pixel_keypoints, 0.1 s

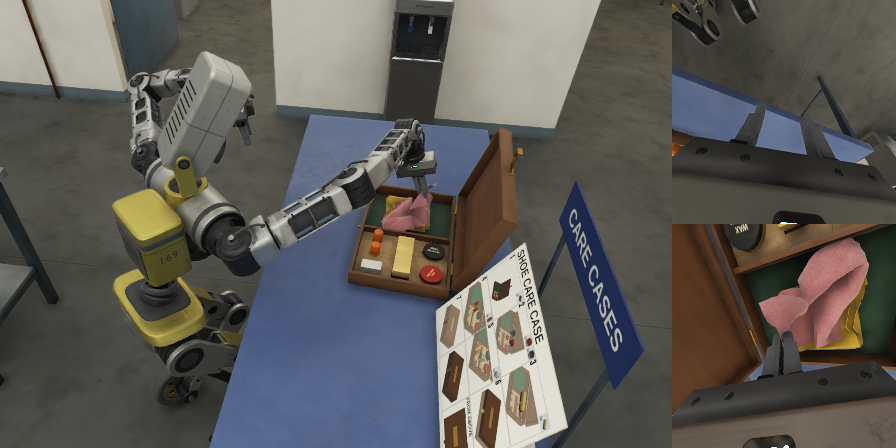R 253 -93 1505, 30 76 58, -93 9 36, 3. L -276 -274 1612, 16 72 67, -10 -66 74, 50. Base. Camera 1037, 3 -75 -66

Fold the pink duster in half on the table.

R575397498586449498582449496 L401318500 B500500500
